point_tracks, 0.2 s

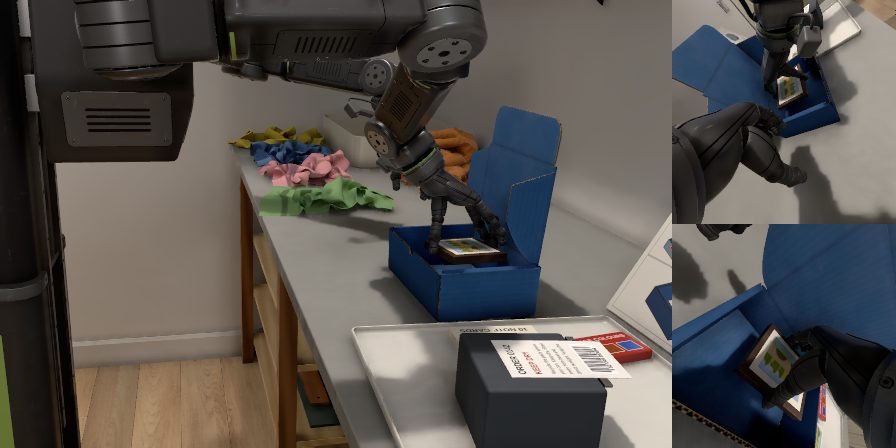R 183 32 1035, 4 100 1, 97 -4 24, 81, tips 10 2 106, 19 97 101, 3 95 104, -12 102 98, -26 94 81. L 130 -61 1180, -2 96 28, -60 -24 76, 61, tips 13 -3 104, 18 -76 105, 3 -76 105, -11 -76 102, -23 -78 91. Base. Camera 390, 3 -96 -28
0: (453.1, 164.9, 1.033)
1: (424.6, 245.7, 1.023)
2: (486.4, 242.7, 1.047)
3: (0.010, 0.002, 0.106)
4: (0.019, 0.097, 0.101)
5: (0.003, 0.095, 0.104)
6: (-0.012, 0.102, 0.098)
7: (-0.026, 0.094, 0.081)
10: (414.0, 118.2, 1.146)
11: (394.6, 183.3, 1.210)
12: (426.4, 192.7, 1.149)
13: (0.013, -0.003, 0.104)
14: (0.018, -0.076, 0.105)
15: (0.003, -0.076, 0.105)
16: (-0.011, -0.076, 0.102)
17: (-0.023, -0.078, 0.091)
base: (0.000, 0.000, 0.000)

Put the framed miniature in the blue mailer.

0: (452.2, 183.5, 1.041)
1: (428.3, 263.8, 1.033)
2: (481.5, 260.5, 1.053)
3: (0.011, 0.018, 0.107)
4: (0.019, 0.091, 0.104)
5: (0.003, 0.086, 0.106)
6: (-0.012, 0.101, 0.097)
7: (-0.027, 0.094, 0.082)
10: (413.9, 118.3, 1.146)
11: (394.4, 183.3, 1.211)
12: (426.2, 192.8, 1.149)
